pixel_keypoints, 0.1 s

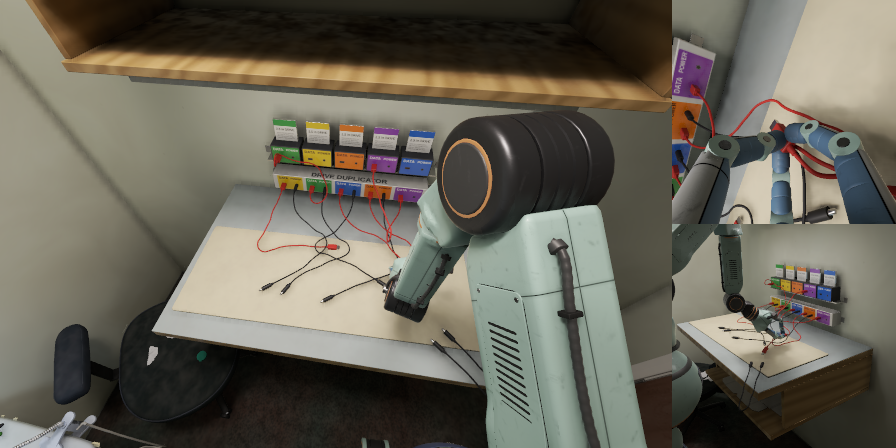R 208 110 780, 28 -13 95, -23 95 20, 6, tips 0 -6 143, 12 2 145, -14 4 146. Base. Head 8 50. Camera 1555, 0 -64 -77

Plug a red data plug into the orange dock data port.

R567585487570559490568567488t500508495i480493488m521491488 B500500500
